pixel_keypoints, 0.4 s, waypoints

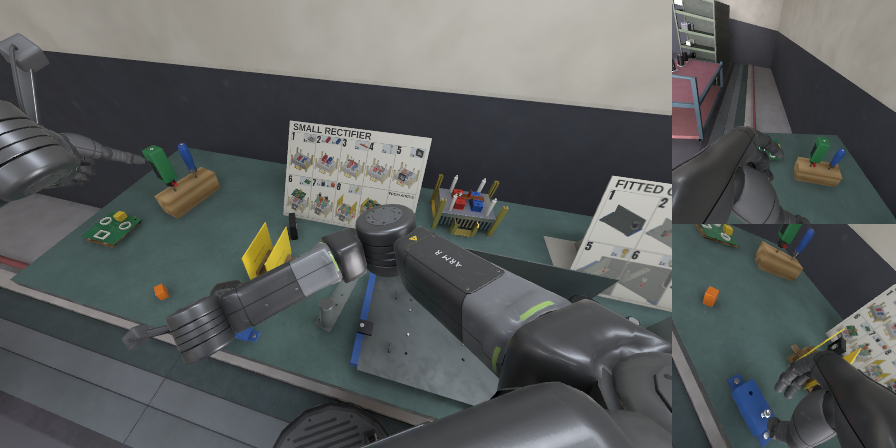R -222 202 570, -1 68 73, -21 -72 67, 29, tips 15 25 125, 24 69 125, 6 69 125, -10 40 66, -22 40 59. L -388 -115 451, 12 -10 99, 99 11 -11, 53, tips 15 1 125, 15 -92 126, 6 -43 72, -10 -40 64, -21 -39 58. Base. Head -16 47. Camera 632, 0 -69 -73

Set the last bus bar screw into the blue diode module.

R386609543401662540402633531t500500500m500500500r500500499l500500500 L184378500294402500256396500t500500500i499499500m499500500r500500500l500500500 B500500500 E500500
